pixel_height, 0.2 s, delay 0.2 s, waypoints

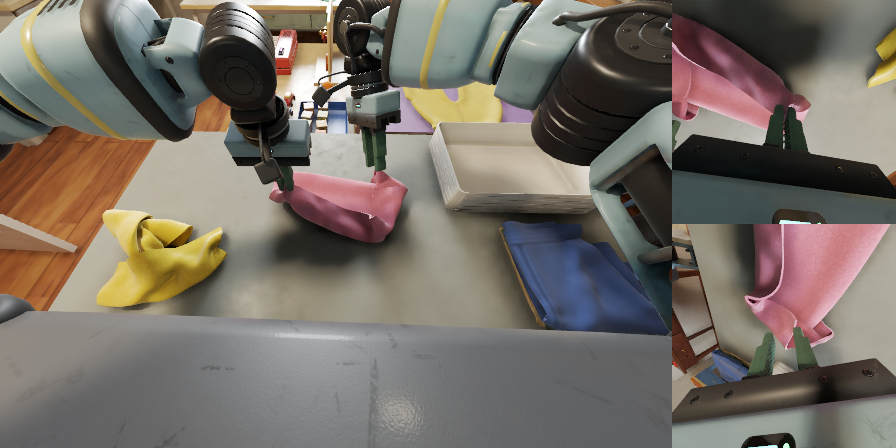R 79 322 334, 17 88 -45, -36 48 80, 26. L -93 318 276, 2 100 8, -100 2 2, 4. Base. Camera 427, 0 86 51, 100 0 0

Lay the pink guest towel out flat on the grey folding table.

R369164086490521494500 L285182108501499500496 B500500500
